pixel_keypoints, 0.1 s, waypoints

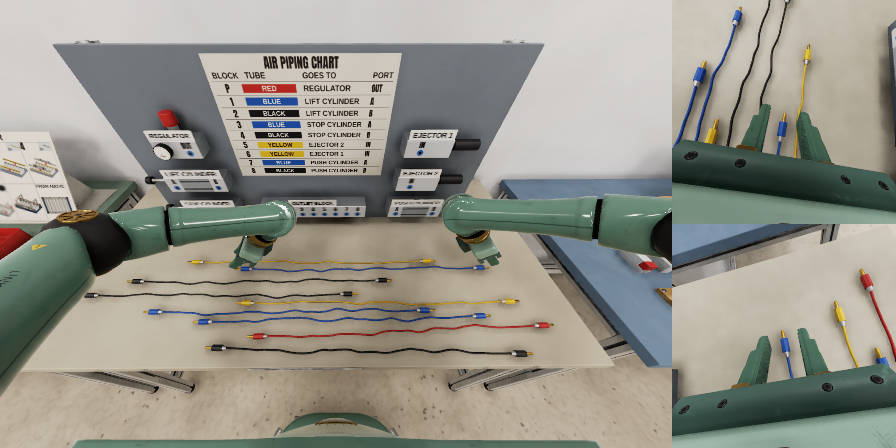R 415 83 604, 67 51 54, -1 74 -68, 34. L -269 92 608, -68 51 53, -1 -73 68, 34. Base. Head 0 47. Camera 1384, 0 -68 -73

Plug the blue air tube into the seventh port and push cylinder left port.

R635512512645531512654556513 L422518498403537499398562499 B499500500 E501499
